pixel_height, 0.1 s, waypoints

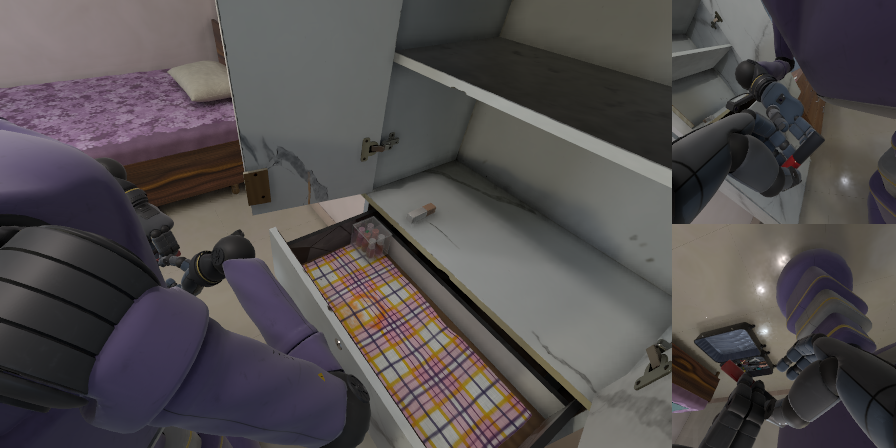R -317 530 402, -93 8 35, -6 93 -35, 40, tips 18 14 106, 26 69 107, 7 69 107. L -342 532 444, 16 95 -28, -90 26 35, 10, tips 17 -23 106, 26 -49 106, 7 -49 106. Camera 639, 3 68 73, 100 -5 0

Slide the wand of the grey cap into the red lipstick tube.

R162275118496494494503t499496500i500501500m500499500 L162263100501502512490t503486497i500509496m500501500
